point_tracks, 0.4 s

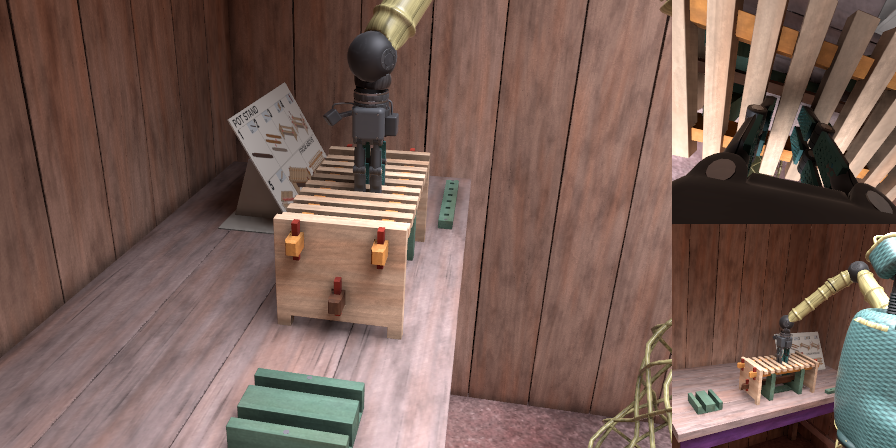R 64 -81 1225, 1 92 40, 22 -39 89, 31. Base. Camera 621, 0 -92 -40
0: (370.0, 117.9, 1.177)
1: (366.5, 184.7, 1.203)
2: (371.2, 175.7, 1.248)
base: (0.000, 0.000, 0.000)

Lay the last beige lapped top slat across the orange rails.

0: (370.4, 95.1, 1.160)
1: (366.8, 163.4, 1.186)
2: (371.6, 155.0, 1.231)
